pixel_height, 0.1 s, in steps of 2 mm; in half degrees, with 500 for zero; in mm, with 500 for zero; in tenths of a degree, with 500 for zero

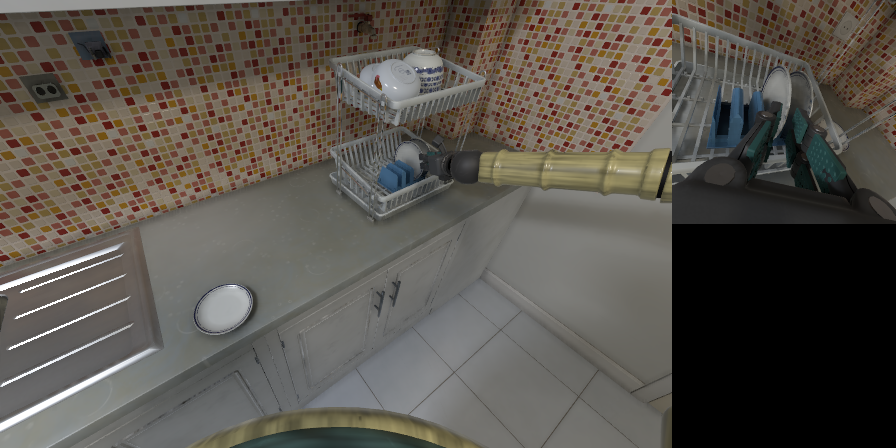R 303 457 822, -14 42 90, 96 -15 22, 17. Base. Camera 1495, 0 67 74, 100 0 0

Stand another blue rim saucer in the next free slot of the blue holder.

R431160527499500500505 B500500500
